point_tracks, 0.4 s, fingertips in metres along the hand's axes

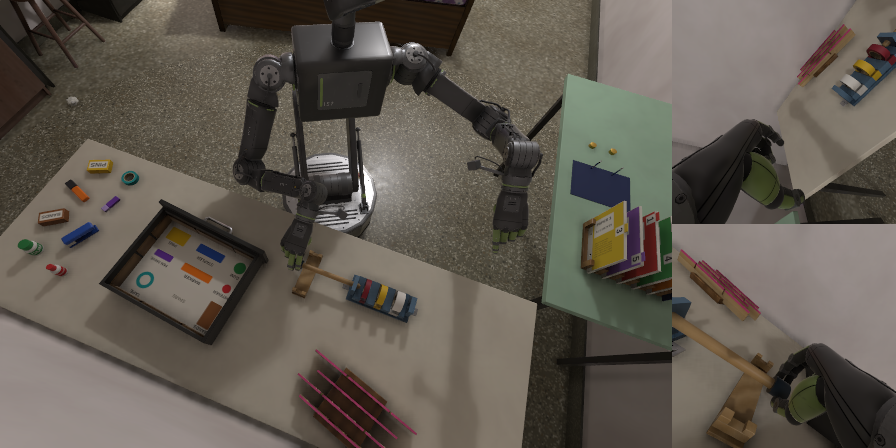R -117 119 1009, -18 73 66, -29 60 -75, 22, tips 15 27 124, 23 64 125, 6 64 125, -10 42 56, -22 42 51. L 433 34 881, 20 62 75, 34 -77 54, 49, tips 15 -4 125, 15 -90 125, 6 -44 75, -10 -41 66, -22 -39 59. Base. Camera 1024, 5 -42 -91
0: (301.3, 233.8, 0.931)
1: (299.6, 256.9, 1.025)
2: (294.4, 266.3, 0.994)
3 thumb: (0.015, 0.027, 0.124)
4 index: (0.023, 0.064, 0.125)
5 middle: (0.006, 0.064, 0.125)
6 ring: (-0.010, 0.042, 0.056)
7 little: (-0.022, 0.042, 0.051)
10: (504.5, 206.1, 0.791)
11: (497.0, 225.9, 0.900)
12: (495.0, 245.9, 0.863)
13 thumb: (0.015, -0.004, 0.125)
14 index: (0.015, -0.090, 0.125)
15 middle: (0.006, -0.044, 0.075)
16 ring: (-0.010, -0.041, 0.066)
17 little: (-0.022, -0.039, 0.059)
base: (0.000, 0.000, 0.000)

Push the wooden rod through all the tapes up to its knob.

0: (309.6, 236.1, 0.927)
1: (306.1, 260.9, 1.016)
2: (302.9, 267.0, 0.995)
3 thumb: (0.017, 0.051, 0.116)
4 index: (0.022, 0.052, 0.121)
5 middle: (0.006, 0.053, 0.120)
6 ring: (-0.011, 0.042, 0.056)
7 little: (-0.021, 0.041, 0.052)
10: (504.3, 206.0, 0.791)
11: (496.8, 225.8, 0.900)
12: (494.9, 246.0, 0.862)
13 thumb: (0.015, -0.004, 0.124)
15 middle: (0.006, -0.043, 0.075)
16 ring: (-0.010, -0.041, 0.065)
17 little: (-0.021, -0.039, 0.059)
